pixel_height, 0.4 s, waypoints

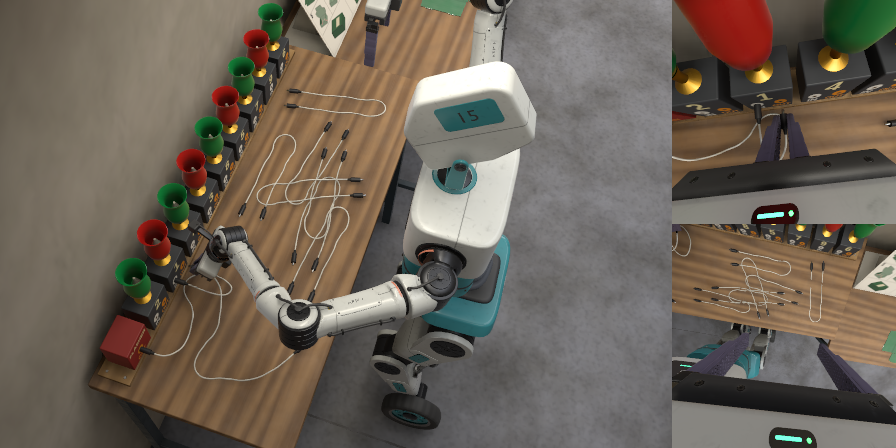R 144 1319 1267, 0 100 0, 29 0 96, 128. L -307 1741 856, -44 88 15, 32 0 95, 13. Base. Camera 1804, 3 87 50, 100 -3 0

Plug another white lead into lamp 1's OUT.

R376040485 L193267060500500500487 B500500500
